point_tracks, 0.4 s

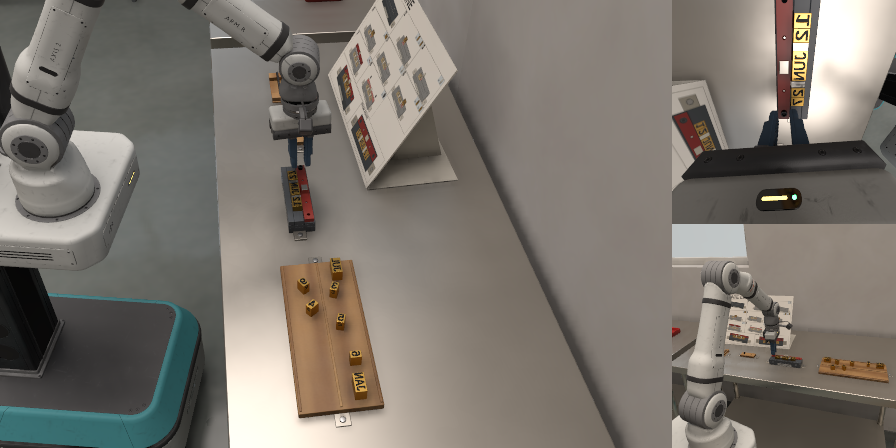R -70 -127 1416, -3 72 70, -97 15 -19, 16. Base. Camera 955, 3 -72 -70
0: (299.0, 108.3, 1.332)
1: (308.3, 157.5, 1.419)
2: (290.6, 159.9, 1.412)
base: (0.000, 0.000, 0.000)

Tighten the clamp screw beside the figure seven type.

0: (298.7, 113.3, 1.340)
1: (307.8, 161.3, 1.428)
2: (290.7, 164.8, 1.419)
